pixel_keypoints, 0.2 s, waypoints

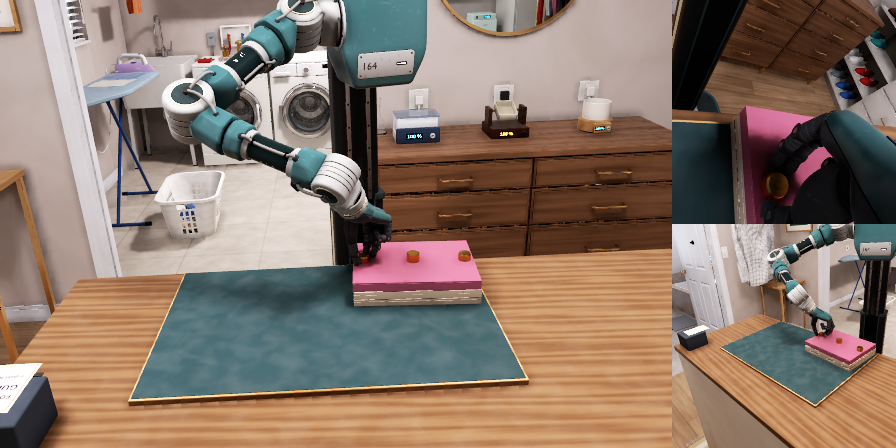R 56 62 1213, 5 92 39, 57 -35 75, 33, tips 15 23 124, 24 71 126, 7 71 125, -10 40 66, -21 39 59. Base. Camera 1495, -4 -92 -39

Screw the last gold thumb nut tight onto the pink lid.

R525462500525554494526535506t500500500i500500500m500500500r500500500l500500500 B500500500
